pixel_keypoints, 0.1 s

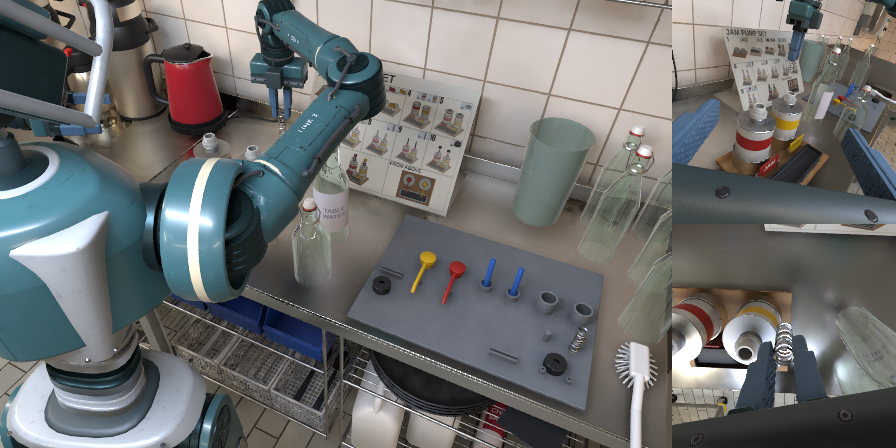R -119 -247 1102, -2 73 68, 98 15 -12, 16. L -498 -234 1061, 98 -4 19, 16 68 -72, 110. Base. Camera 819, 0 -73 -68

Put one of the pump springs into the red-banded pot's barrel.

R409249509410326506419327509 L204334500 B500500500
